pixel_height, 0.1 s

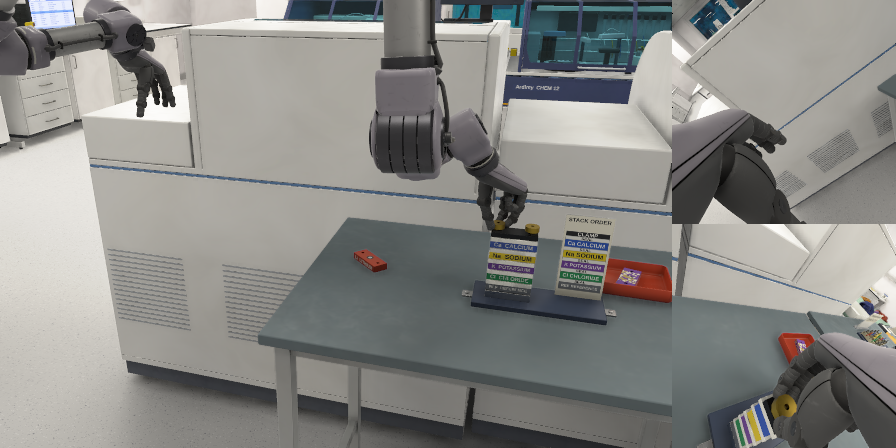R 320 456 1113, -1 100 0, 92 0 39, 17, tips 7 31 123, 22 59 124, 5 66 125, -11 40 61, -27 38 56. L -411 267 1348, 0 100 0, -27 0 -96, 96, tips 15 12 123, 26 -105 124, 5 -106 125, -16 -106 122, -40 -102 103. Base. Camera 628, 0 38 92, 100 1 0

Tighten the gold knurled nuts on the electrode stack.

R497221173499513499485t514527490i499492497m500482492r500500498l500500498 L154106360500500500500 B500500500
